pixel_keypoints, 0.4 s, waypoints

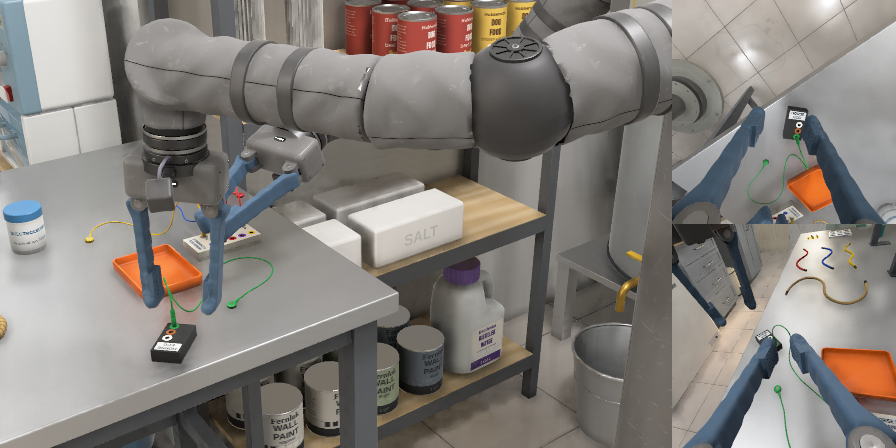R -150 -2 1086, -60 65 -47, -76 -27 59, 16. L -167 76 950, -3 91 42, -99 -10 13, 47. Camera 576, -2 -90 -43

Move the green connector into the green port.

R439407500389501500370490500 L348437490324585492383594491
